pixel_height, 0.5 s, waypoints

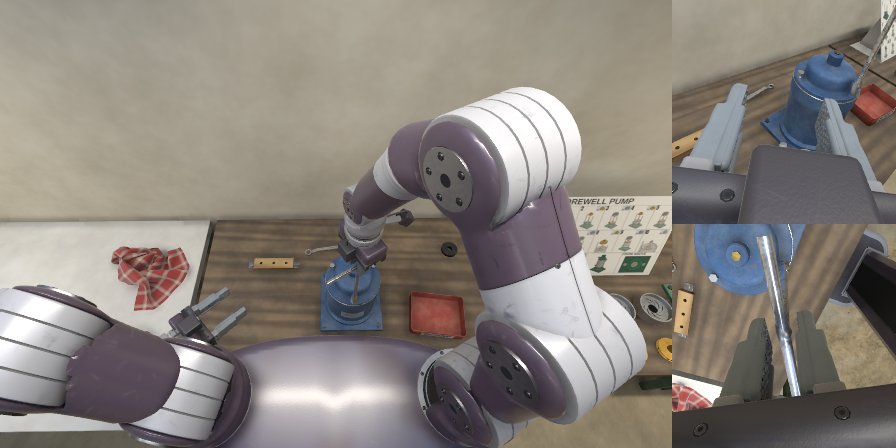R 51 633 310, 0 100 0, 53 0 -85, 22. L -236 718 251, 68 17 71, 72 1 -69, 56. Base. Camera 1062, 0 84 55, 100 0 0

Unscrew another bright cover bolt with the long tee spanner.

R337251448501531501500 L231303345 B500500500
